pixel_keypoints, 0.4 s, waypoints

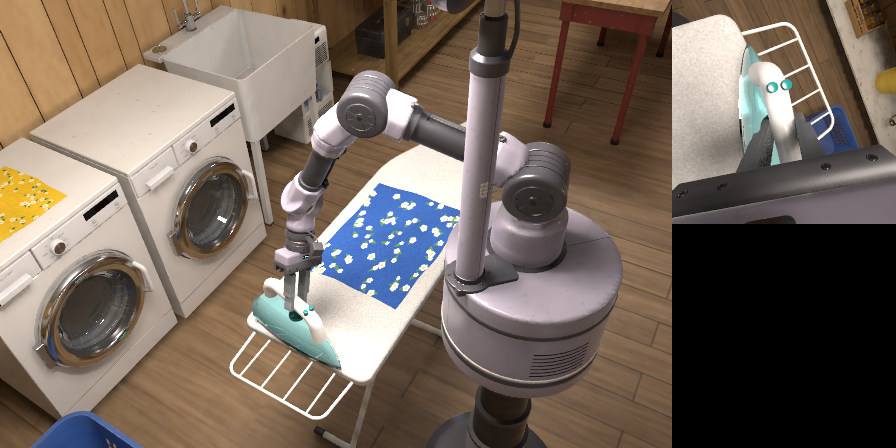R -97 189 1465, -8 93 35, -70 19 -68, 29. Camera 2137, -8 -72 -68

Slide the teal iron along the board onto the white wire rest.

R451569479455636472450641484
